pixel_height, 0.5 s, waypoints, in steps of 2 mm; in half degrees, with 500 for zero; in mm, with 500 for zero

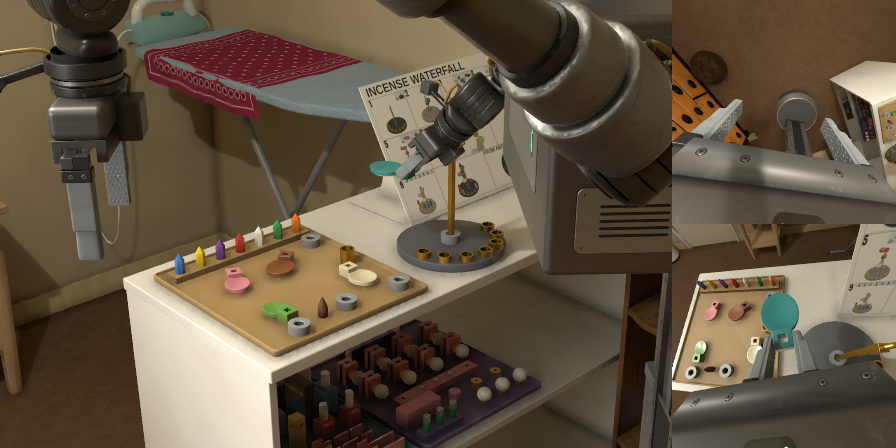R 109 712 1854, -55 73 41, 60 0 80, 26. L -220 387 907, 0 100 0, 2 0 100, 110. Camera 1688, -1 40 92, 100 3 0

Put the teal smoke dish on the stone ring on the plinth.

R438137510500525500475 L105217650500500500500
